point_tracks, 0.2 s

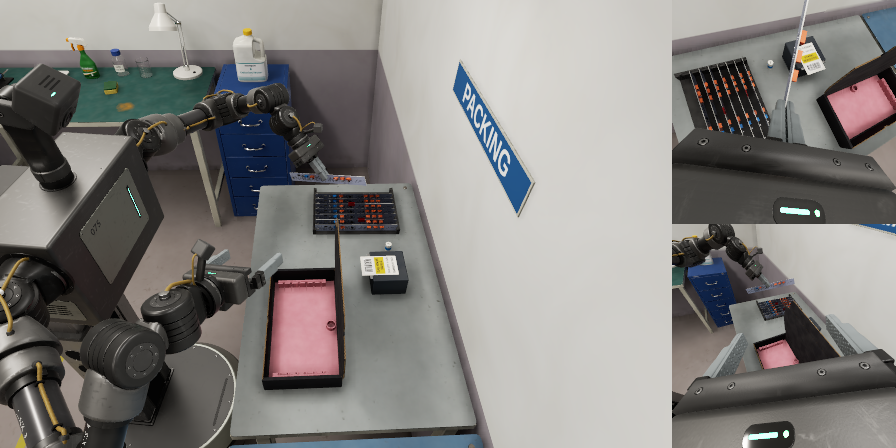R -164 66 780, 37 -37 85, 92 3 -39, 110. L -36 -154 1302, 59 77 24, -52 59 -62, 0. Base. Camera 1086, 2 -70 -71
0: (209.1, 289.3, 0.678)
1: (221.3, 255.4, 0.806)
2: (278.5, 259.6, 0.755)
10: (300.8, 143.7, 1.273)
11: (321.9, 176.3, 1.295)
12: (325.4, 173.0, 1.308)
base: (0.000, 0.000, 0.000)

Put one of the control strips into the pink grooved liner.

0: (209.3, 289.2, 0.678)
1: (221.5, 255.3, 0.806)
2: (278.7, 259.6, 0.755)
10: (296.8, 147.7, 1.232)
11: (317.1, 182.4, 1.243)
12: (321.3, 179.3, 1.255)
